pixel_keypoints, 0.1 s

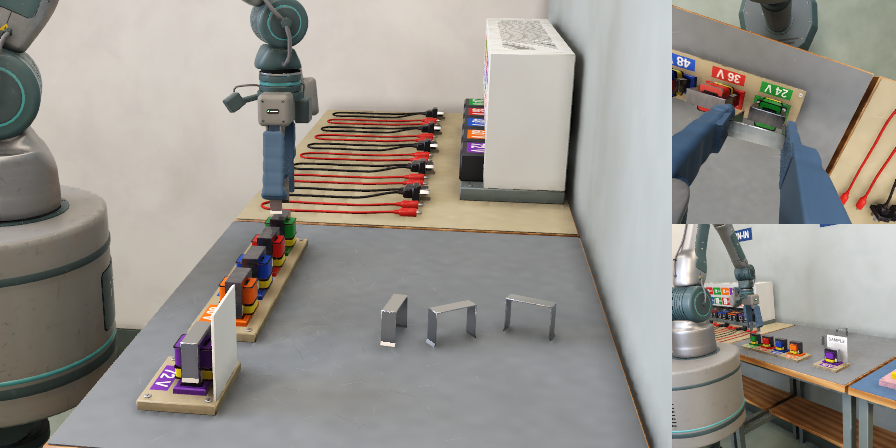R -82 -60 1466, 1 96 29, 14 -28 95, 59. Camera 481, 0 -96 -29

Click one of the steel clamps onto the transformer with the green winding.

R444328502443449513449436494
